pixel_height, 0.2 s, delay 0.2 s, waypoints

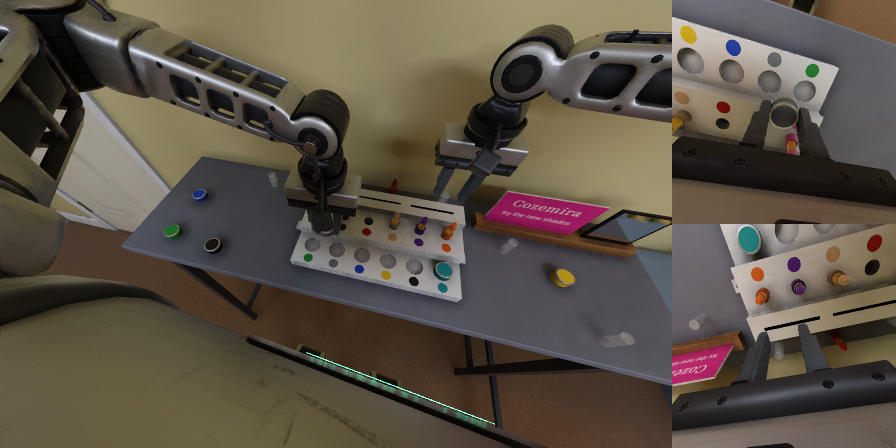R 216 312 290, -1 100 0, -97 -1 24, 35. L -19 359 246, 0 100 0, -98 -1 20, 32. Base. Head 18 55. Camera 445, 0 82 57, 100 0 0

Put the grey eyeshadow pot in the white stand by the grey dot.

R451195122500500499500 L335242052500503499495 B500500500 E499499
